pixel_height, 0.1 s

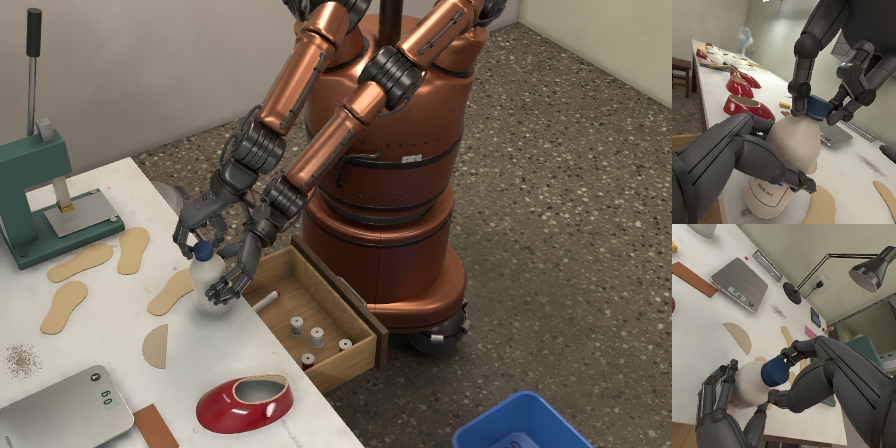R -206 944 990, 1 100 0, -97 1 -23, 32, tips 5 18 103, 22 64 105, 6 61 105, -8 36 47. L -205 1012 986, -88 33 -35, -37 0 93, 67, tips 12 2 105, 18 -79 107, 3 -77 107, -11 -80 103. Camera 1215, 2 67 75, 100 -2 0

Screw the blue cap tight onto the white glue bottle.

R203247271500483500530t506484501i498514500m500514500r500498506 L206277203500500500513t500511497i500490497m500486499r500491499
